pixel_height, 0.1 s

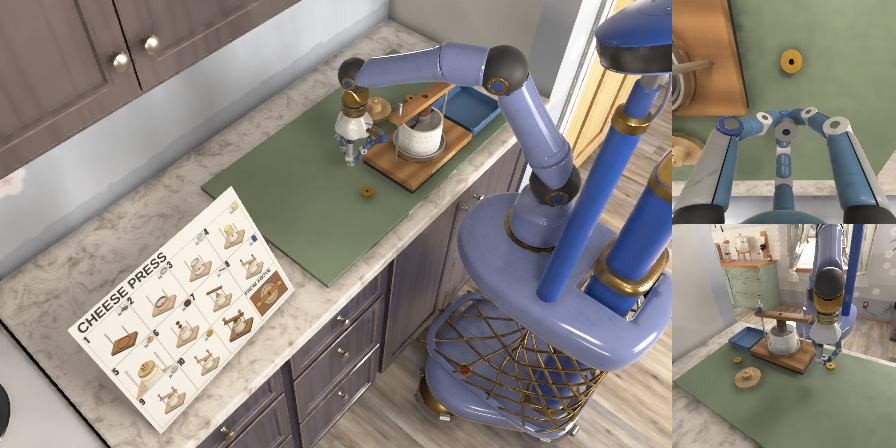R 36 1123 1107, 0 100 -1, -96 0 -29, 13, tips 0 -14 146, 13 8 146, -13 7 146. Base. Camera 1231, -1 78 62, 100 1 0

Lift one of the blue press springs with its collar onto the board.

R351167064500500501487t500511495i484491492m515493492 B500500500
